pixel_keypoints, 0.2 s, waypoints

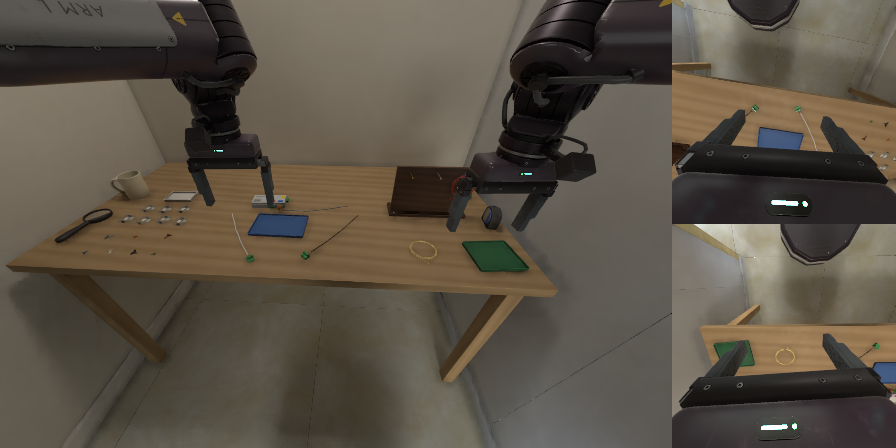R 266 -1 407, 0 79 62, -100 1 -2, 110. L -193 -51 462, 0 79 61, -100 1 -1, 110. Base. Camera 1289, 0 -79 -61

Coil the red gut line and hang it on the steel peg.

R682400501 L386370501 B540518488
